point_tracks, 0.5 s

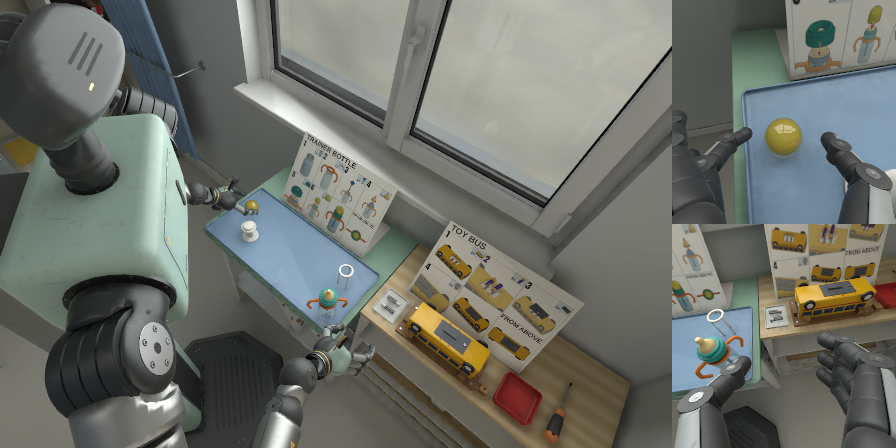R 44 303 943, 51 -4 86, 70 60 -39, 76, tips 0 -48 145, 23 46 146, 0 46 147, -23 46 147. L -340 -83 1399, 55 8 83, 56 71 -43, 79, tips 0 53 145, 23 -101 130, 0 -44 147, -23 -100 132. Base. Camera 1139, 7 -61 -79
0: (327.1, 356.8, 0.840)
1: (338.8, 327.0, 0.962)
2: (365.3, 353.9, 0.924)
3: (0.000, -0.048, 0.145)
4: (0.023, 0.046, 0.146)
5: (0.000, 0.046, 0.147)
6: (-0.023, 0.046, 0.147)
10: (221.4, 197.2, 1.299)
11: (252.5, 210.4, 1.378)
12: (240.8, 192.7, 1.421)
13: (0.000, 0.053, 0.145)
14: (0.023, -0.101, 0.130)
15: (0.000, -0.044, 0.147)
16: (-0.023, -0.100, 0.132)
base: (0.000, 0.000, 0.000)

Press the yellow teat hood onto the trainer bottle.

0: (327.1, 356.7, 0.840)
1: (338.7, 326.8, 0.962)
2: (365.5, 354.0, 0.924)
10: (225.2, 200.2, 1.321)
11: (254.1, 210.8, 1.405)
12: (245.4, 197.7, 1.437)
13: (0.000, 0.041, 0.145)
14: (0.023, -0.100, 0.132)
15: (0.000, -0.029, 0.145)
16: (-0.023, -0.102, 0.130)
base: (0.000, 0.000, -0.001)
